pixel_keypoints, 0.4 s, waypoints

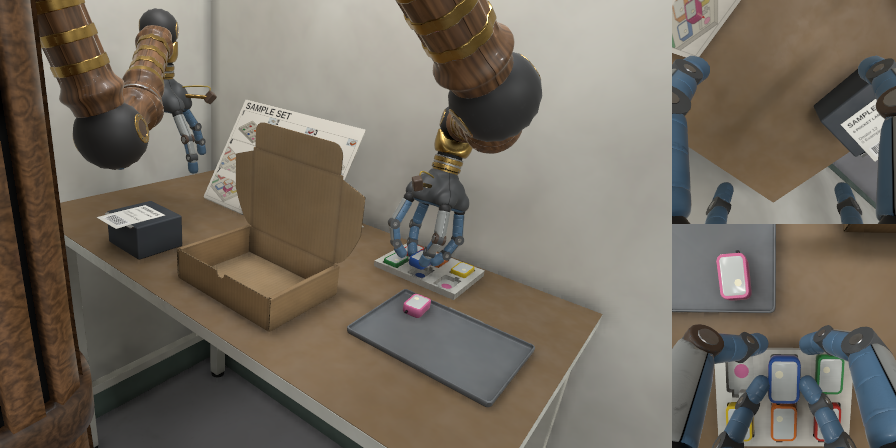R 175 63 1074, -27 95 15, -16 -20 97, 55, tips 0 -37 179, 36 0 178, 0 38 179, -37 0 179. L -409 -164 1213, -9 92 38, 78 30 -54, 195, tips 0 110 179, 110 0 179, 0 -110 179, -110 0 179. Base. Camera 1319, 9 -92 -38

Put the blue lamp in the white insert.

R598462503585548511577537497t500500500i500500500m496493498r506504498 L326320500357412500302381500 B500500500
